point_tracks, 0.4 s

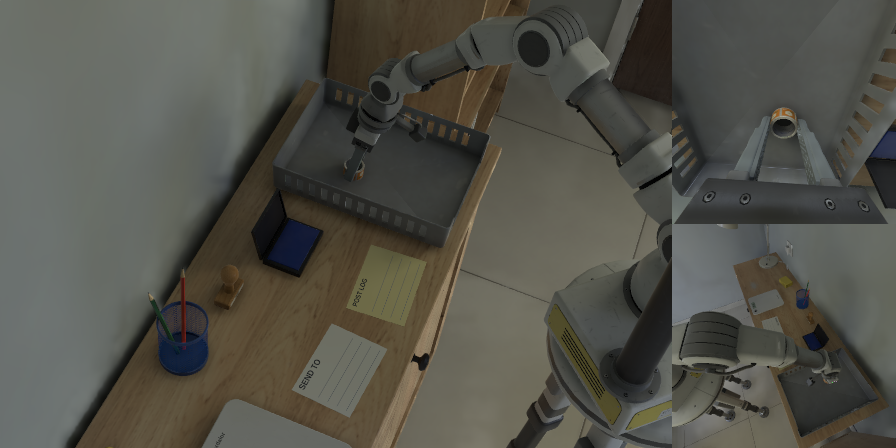R 35 -108 2101, -25 55 80, -38 70 -60, 38. Camera 2391, 9 -62 -78
0: (370.9, 125.4, 2.005)
1: (359.1, 154.9, 2.118)
2: (347.8, 175.6, 2.083)

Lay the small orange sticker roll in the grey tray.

0: (370.8, 125.8, 2.006)
1: (361.4, 151.0, 2.126)
2: (345.4, 180.4, 2.077)
